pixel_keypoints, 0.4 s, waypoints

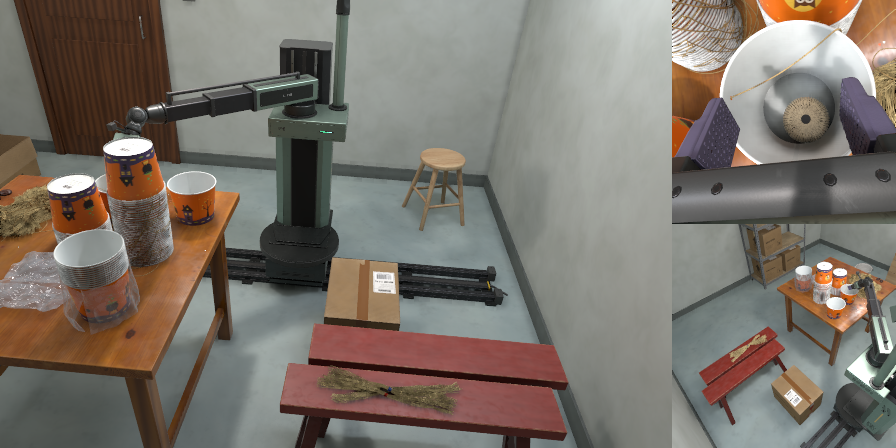R -774 -222 1795, -17 95 -27, -98 -15 11, 85. Base. Camera 1797, 5 -84 -54

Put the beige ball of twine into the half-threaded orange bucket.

R308356513305400503282392513 B500500500
